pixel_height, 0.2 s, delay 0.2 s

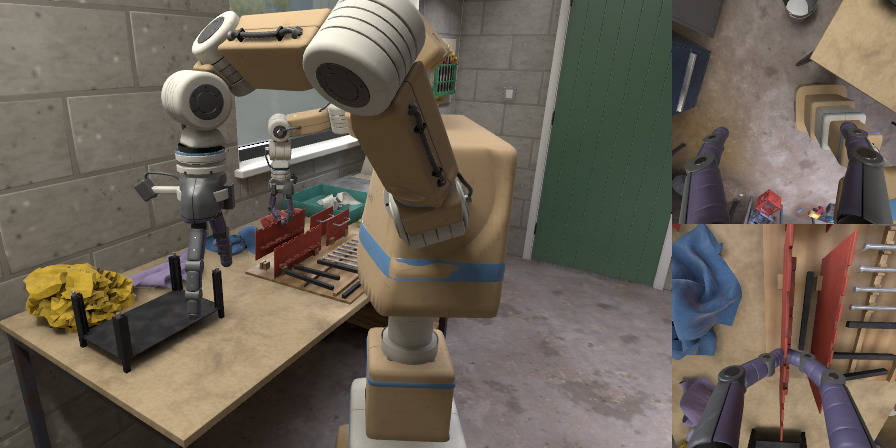R -172 529 1496, -1 100 0, 86 0 -51, 0, tips 0 -6 144, 0 7 145. L -163 292 587, 0 100 0, 5 0 100, 126, tips 0 75 146, 0 -74 147. Base. Camera 672, 0 34 94, 100 -1 0

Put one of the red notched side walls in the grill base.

R280212172t500533474i500452456 L211279380500500500500
